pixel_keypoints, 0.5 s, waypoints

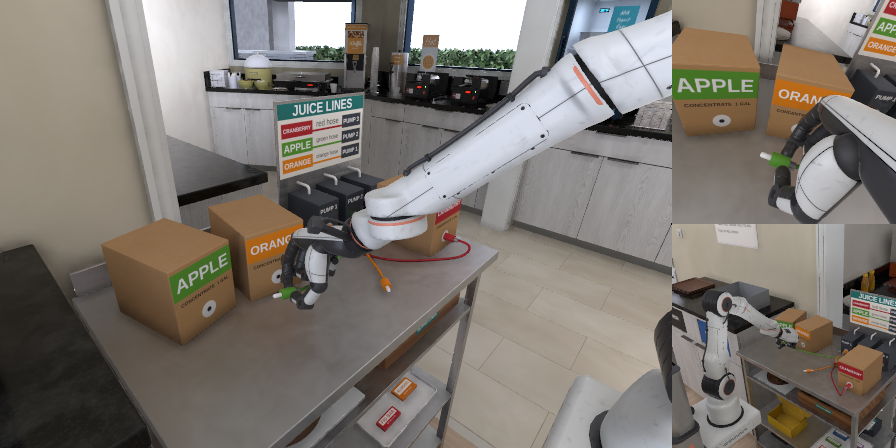R -87 142 721, -39 87 28, -44 -45 78, 3, tips 24 49 154, 26 82 156, 9 64 89, -15 61 79, -31 59 73. Base. Camera 504, 2 -90 -44

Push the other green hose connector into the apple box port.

R435555421413629463417620460t504522489i505478487m500500500r501500500l501499501 B500500500
